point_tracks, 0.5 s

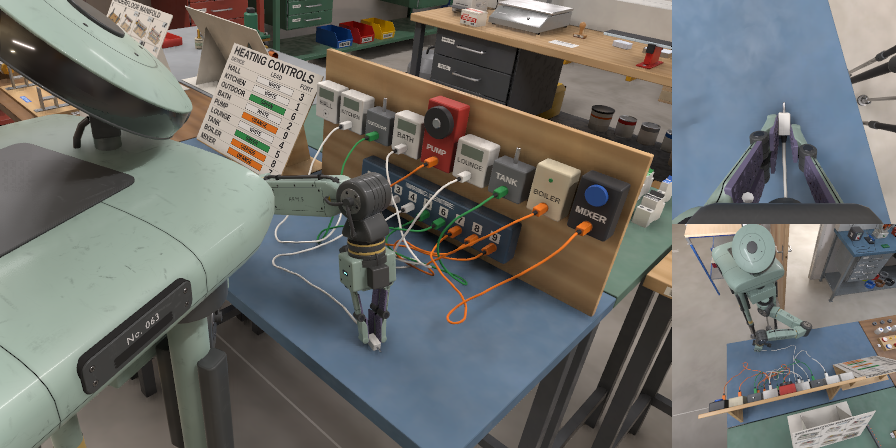R 60 187 1009, 6 95 31, -90 19 -40, 14. Base. Camera 1558, 5 -85 -52
0: (366.4, 266.5, 0.971)
1: (377.8, 327.0, 1.016)
2: (360.8, 332.1, 1.002)
base: (0.000, 0.000, 0.000)

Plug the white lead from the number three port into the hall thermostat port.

0: (366.3, 258.8, 0.966)
1: (374.1, 320.9, 1.008)
2: (364.1, 323.9, 1.000)
